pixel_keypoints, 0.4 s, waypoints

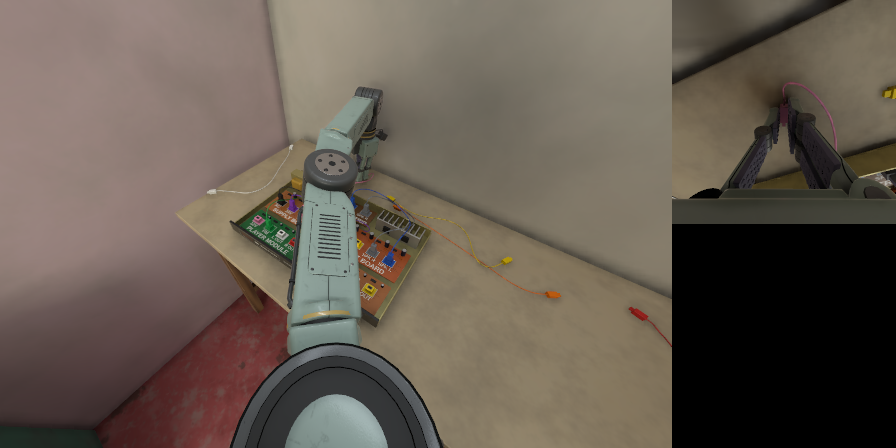R 87 -174 855, -1 66 75, 50 65 -57, 9. Base. Camera 547, 0 -67 -75

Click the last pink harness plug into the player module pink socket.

R527376496522420493525425500 B500500500
